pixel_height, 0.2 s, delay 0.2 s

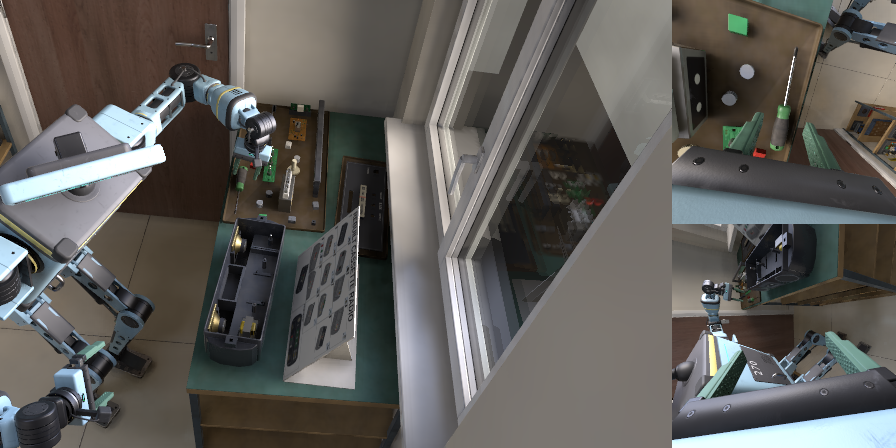R -350 1228 604, 25 52 81, 17 80 -57, 110. L -120 1363 1391, -21 98 0, -98 -21 6, 56. Base. Camera 1461, 10 75 66, 99 -13 0

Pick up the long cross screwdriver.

R101371233 L244173082501500501500 B500500500
